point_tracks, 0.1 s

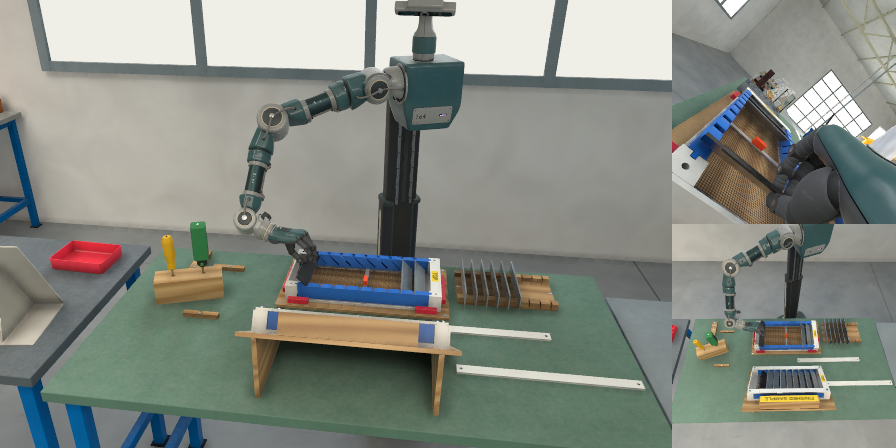R -79 110 1724, 49 86 15, 85 -43 -30, 0, tips 16 30 125, 20 42 115, 5 43 113, -12 68 121, -28 70 109. Base. Camera 926, 0 -90 -43
0: (288.2, 225.2, 1.706)
1: (305.6, 261.2, 1.727)
2: (311.2, 258.4, 1.721)
3: (0.016, 0.030, 0.125)
4: (0.020, 0.042, 0.115)
5: (0.005, 0.043, 0.113)
6: (-0.012, 0.068, 0.121)
7: (-0.028, 0.070, 0.109)
base: (0.000, 0.000, 0.000)

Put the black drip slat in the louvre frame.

0: (289.5, 226.9, 1.706)
1: (306.9, 262.7, 1.728)
2: (312.6, 259.9, 1.722)
3: (0.018, 0.053, 0.117)
4: (0.019, 0.032, 0.107)
5: (0.005, 0.039, 0.110)
6: (-0.012, 0.068, 0.122)
